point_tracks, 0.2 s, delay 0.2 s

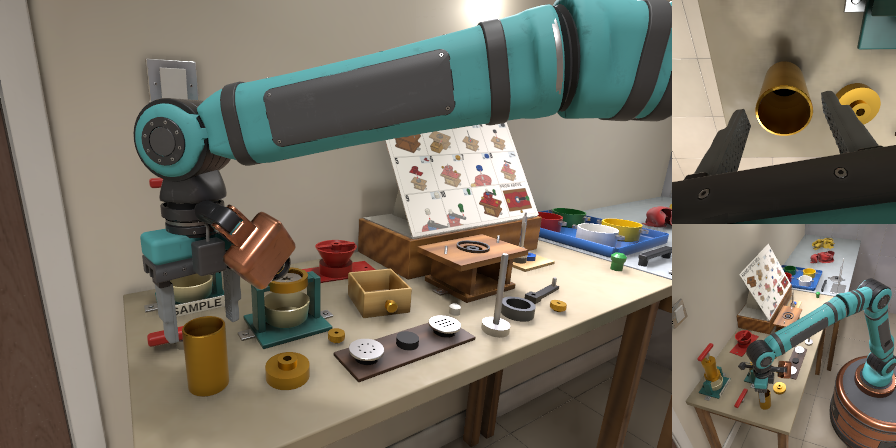R -167 121 495, -1 96 27, 75 -17 64, 68. Camera 344, 1 -96 -27
0: (194.2, 227.6, 0.462)
1: (166.2, 331.2, 0.466)
2: (234.2, 308.5, 0.523)

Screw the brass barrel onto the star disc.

0: (195.9, 247.8, 0.469)
1: (168.3, 349.7, 0.473)
2: (235.1, 325.4, 0.529)
